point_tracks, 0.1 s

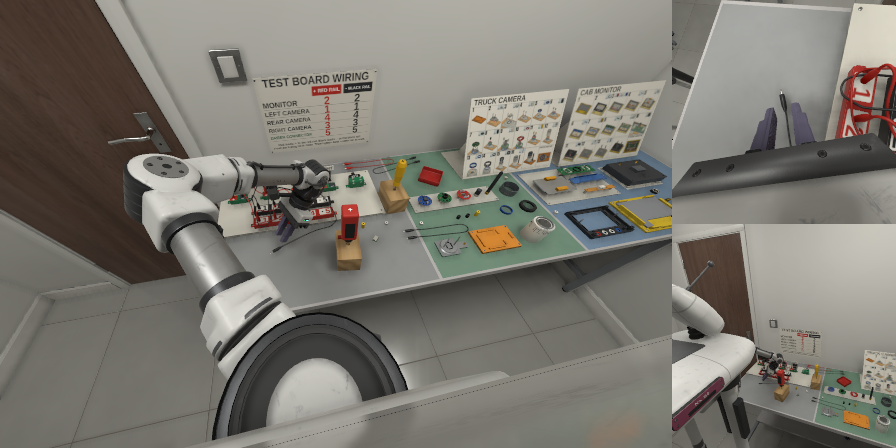R -170 35 727, -50 77 40, -59 -64 50, 22. Base. Head -11 52. Camera 653, 0 -61 -79
0: (297.7, 203.8, 0.679)
1: (284.4, 238.7, 0.717)
2: (278.1, 229.9, 0.738)
base: (0.000, 0.000, 0.000)
head: (-0.199, 0.912)

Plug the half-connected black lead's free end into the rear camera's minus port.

0: (296.4, 205.9, 0.680)
1: (283.2, 240.7, 0.718)
2: (277.0, 231.8, 0.739)
head: (-0.198, 0.911)
